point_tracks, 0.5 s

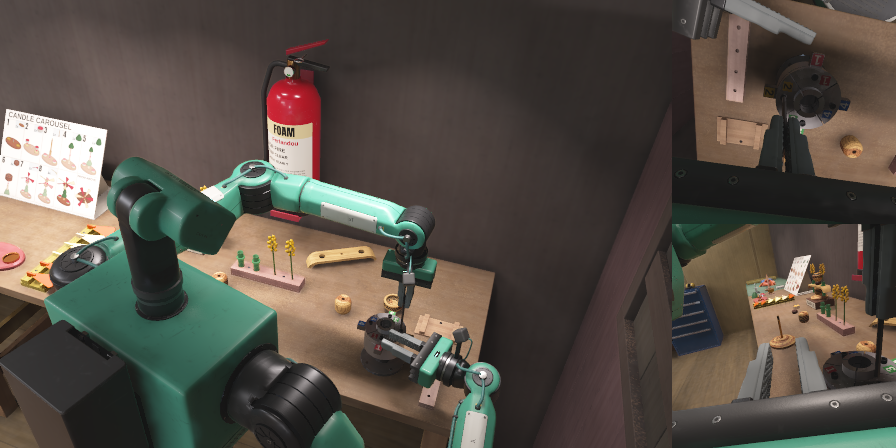R 119 252 1201, -84 -34 43, 55 -48 69, 24. L 157 176 1262, -2 81 58, -94 -22 26, 4. Base. Camera 1085, 3 -82 -58
0: (440.6, 363.9, 1.149)
1: (384.9, 345.5, 1.186)
2: (394.6, 332.9, 1.216)
10: (409.2, 259.3, 1.192)
11: (398.6, 298.7, 1.266)
12: (408.9, 301.4, 1.259)
base: (0.000, 0.000, 0.000)

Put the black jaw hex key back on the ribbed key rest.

0: (440.6, 363.8, 1.150)
1: (384.8, 345.5, 1.187)
2: (394.6, 332.9, 1.217)
10: (400.4, 259.9, 1.171)
11: (391.7, 303.0, 1.236)
12: (398.6, 299.7, 1.245)
